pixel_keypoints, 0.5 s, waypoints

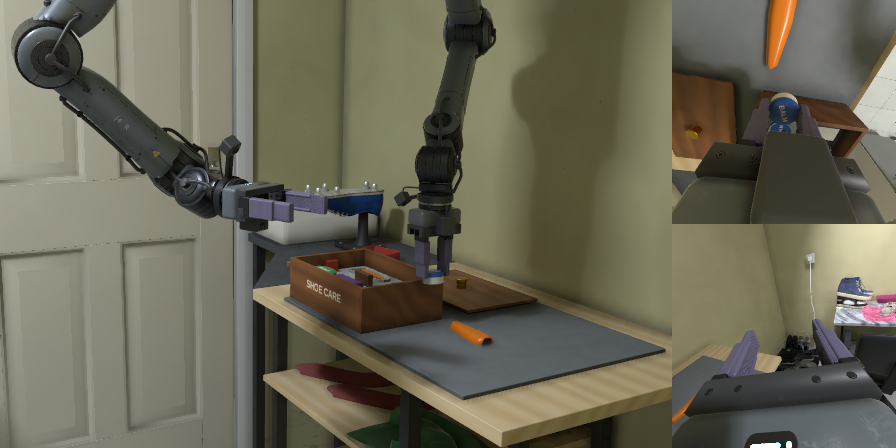R -50 -24 1272, 82 13 -55, -57 15 -81, 76. L 190 91 1648, -1 98 18, -86 8 -51, 40. Base. Camera 528, 2 -98 -20

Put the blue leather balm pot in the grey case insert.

R406462500 L571461534559549537578546532 B500500500
